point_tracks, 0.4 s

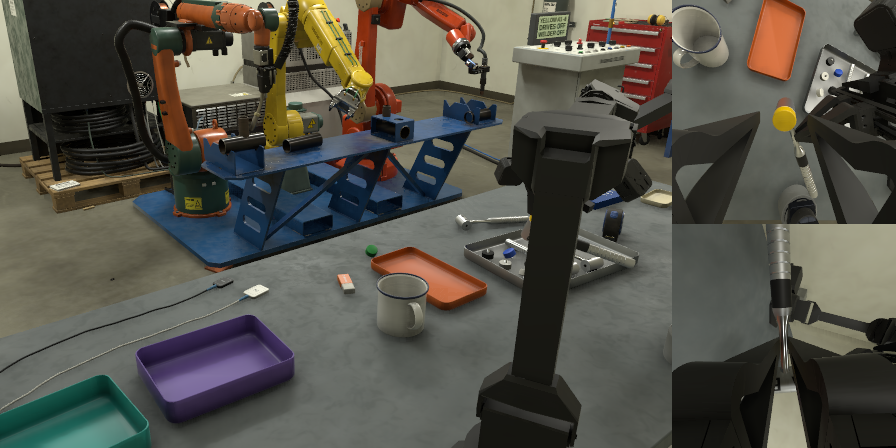R 361 12 1029, -30 65 -70, 15 -69 -71, 7. L 325 -32 987, -16 66 73, 67 -48 57, 43. Camera 582, 1 -92 -39
0: (557.9, 185.8, 1.113)
1: (551.1, 235.8, 1.038)
2: (557.8, 224.6, 1.019)
10: (574.1, 145.6, 0.899)
11: (550.5, 193.9, 1.005)
12: (531.2, 212.3, 0.969)

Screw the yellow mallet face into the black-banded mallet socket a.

0: (557.9, 185.9, 1.112)
1: (552.0, 234.4, 1.036)
2: (557.0, 226.2, 1.022)
10: (572.7, 156.3, 0.906)
11: (551.2, 201.9, 1.013)
12: (531.4, 221.1, 0.978)
